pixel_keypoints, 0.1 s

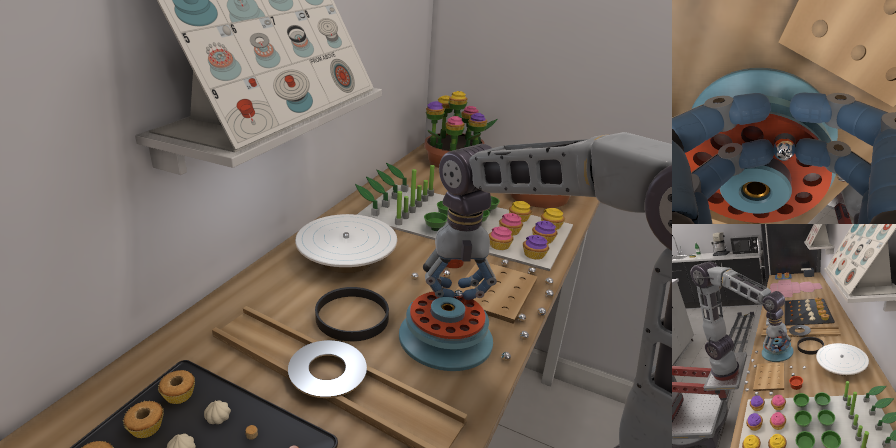R 228 131 1002, 2 88 47, 100 1 -6, 12, tips 19 -16 130, 18 12 129, -18 15 130, -18 -16 130. Camera 652, -2 -88 -47

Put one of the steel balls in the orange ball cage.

R628511496610594497632594497t500497500i500508501m500505500r500495500
